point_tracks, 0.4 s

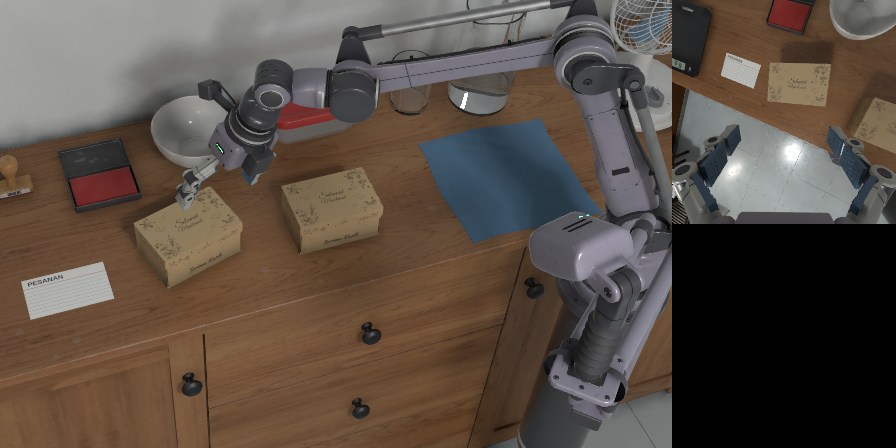R -170 -46 1590, -39 55 74, 73 -32 61, 106. Camera 1385, 6 -66 -75
0: (242.3, 139.3, 1.501)
1: (179.0, 204.0, 1.552)
2: (249.2, 177.6, 1.629)

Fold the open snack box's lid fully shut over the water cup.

done
